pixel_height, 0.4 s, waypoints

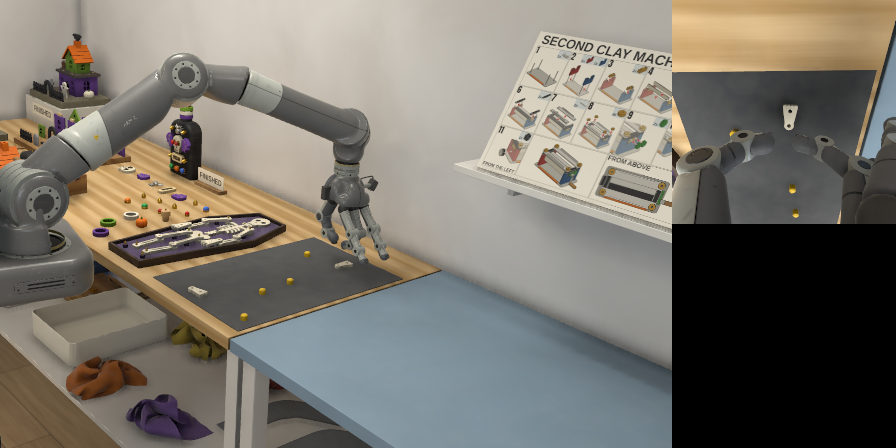R 63 730 1904, -1 100 -1, 63 0 -78, 20, tips 0 -23 158, 30 124 157, 0 21 161, -30 122 159. Base. Camera 786, 3 34 94, 100 -7 0

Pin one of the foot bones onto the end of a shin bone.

R343253032501500498501t500500500i500500500m500500500r500504496 B500500500
